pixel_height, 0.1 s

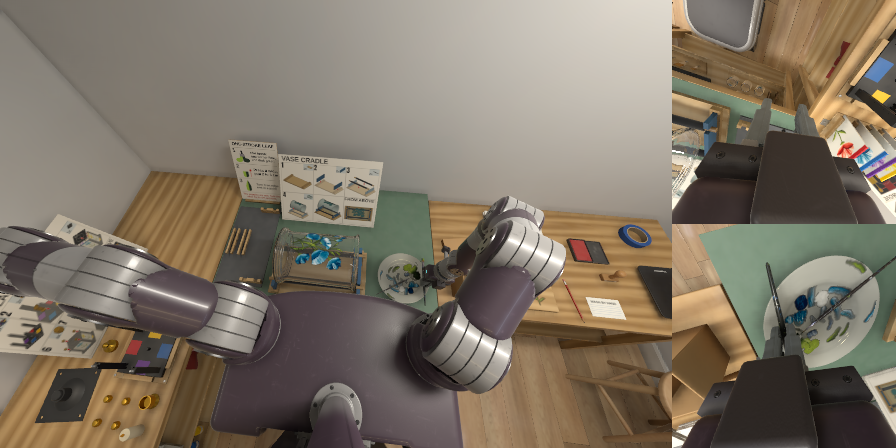R 341 946 284, -16 99 2, -98 -16 14, 9. L -400 842 126, 1 100 1, -100 1 -8, 36. Base. Head 6 60. Camera 1004, 0 87 50, 100 0 0

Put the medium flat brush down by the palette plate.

R420281065499510513491 L208321163 E500500
